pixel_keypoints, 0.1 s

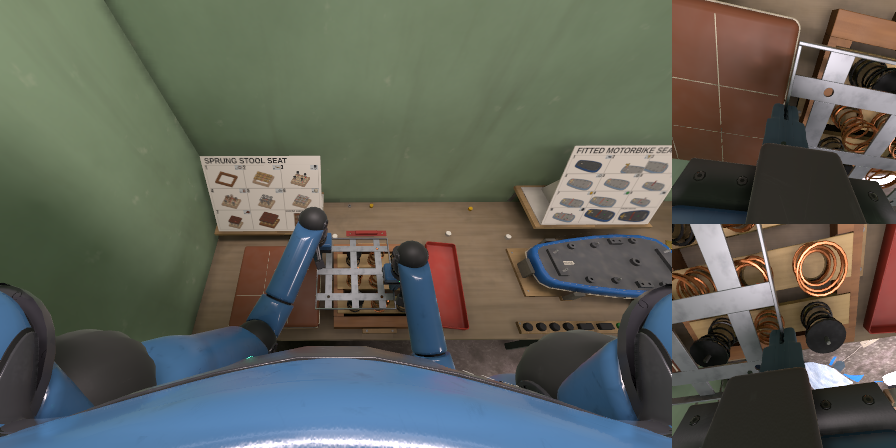R 185 196 797, 0 53 85, 100 0 0, 3. L -62 111 850, -1 54 84, 100 0 1, 3. Base. Head 0 58. Camera 947, 0 -53 -85

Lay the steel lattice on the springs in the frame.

R580568501568588501572588501 L494520499496546499493545500
